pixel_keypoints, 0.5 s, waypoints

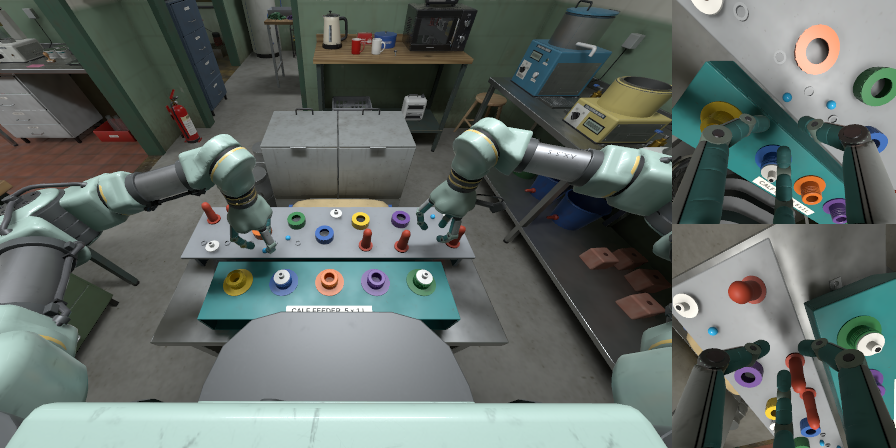R 263 12 586, -1 64 76, -79 47 -40, 38, tips 0 -27 147, 23 14 147, -24 14 147. L -189 46 572, 0 64 77, 23 -75 62, 38, tips 0 27 146, 24 -14 146, -23 -14 146. Base. Head 0 50. Camera 619, 0 -64 -77

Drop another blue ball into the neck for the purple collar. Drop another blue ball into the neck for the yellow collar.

R617422660606462640596480634t500500500i500500500m500500500 L410479567429512555419537560t500500500i500500500m500500500 B500500500
